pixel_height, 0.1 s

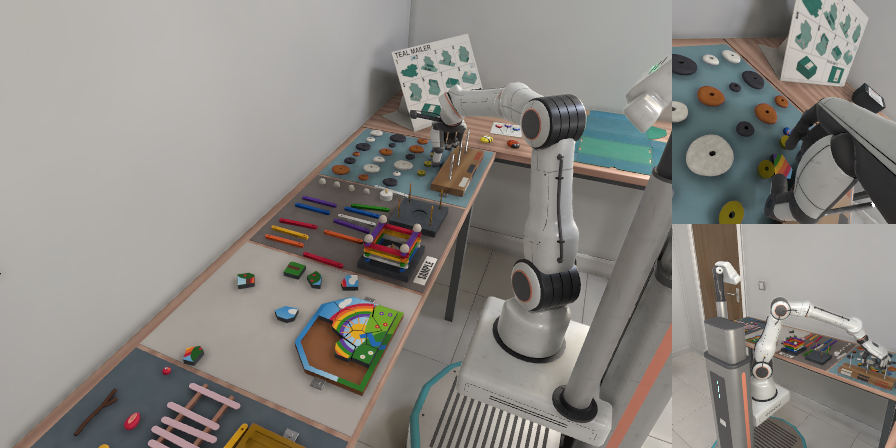R 319 767 1474, -6 100 5, 19 -4 98, 26, tips 24 33 155, 24 100 156, 9 62 106, -14 57 94, -30 56 84. Camera 787, -1 57 82, 100 1 0

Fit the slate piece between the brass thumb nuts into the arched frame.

R434159018500500500499t500500500i500500500m500500500r500500500l500500500
